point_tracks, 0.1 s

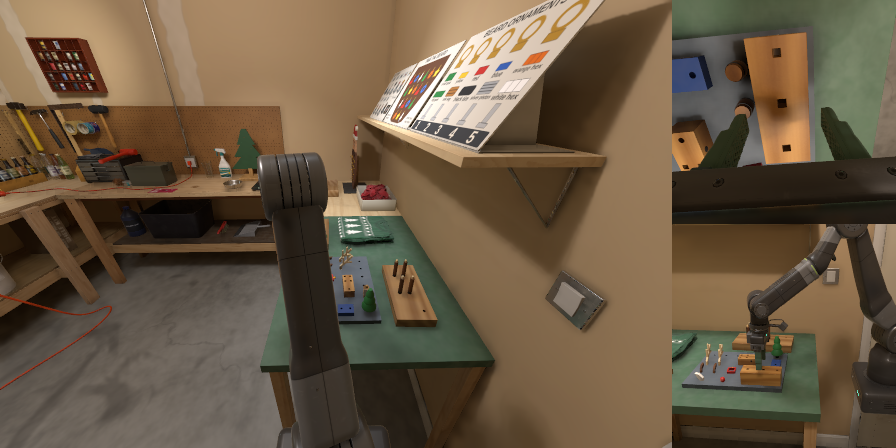R -88 230 820, 0 88 47, -100 1 -2, 70. Base. Camera 693, 0 -88 -47
0: (309.1, 259.5, 0.764)
1: (323.2, 285.7, 0.821)
2: (298.6, 286.1, 0.819)
base: (0.000, 0.000, 0.000)

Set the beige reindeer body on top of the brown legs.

0: (309.7, 261.7, 0.768)
1: (323.5, 287.7, 0.826)
2: (298.9, 288.1, 0.823)
